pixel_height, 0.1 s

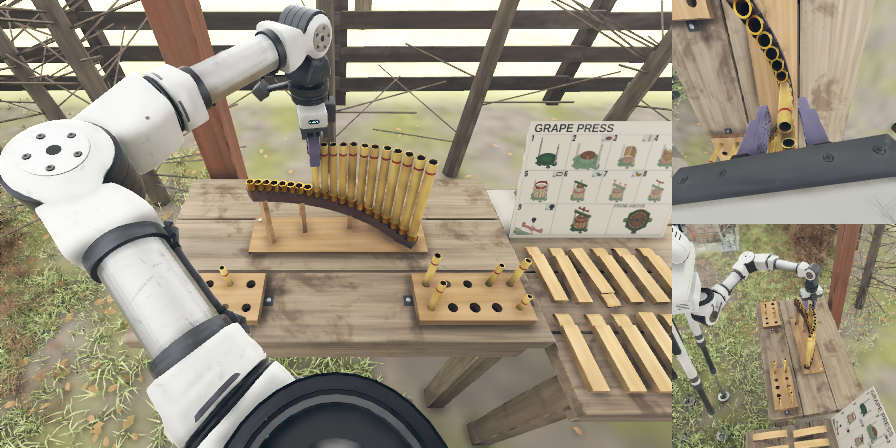R -47 390 532, 0 100 0, -17 0 98, 33. Base. Head 0 49. Camera 631, 0 75 66, 100 0 0

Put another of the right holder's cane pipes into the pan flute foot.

R312153242500500500499
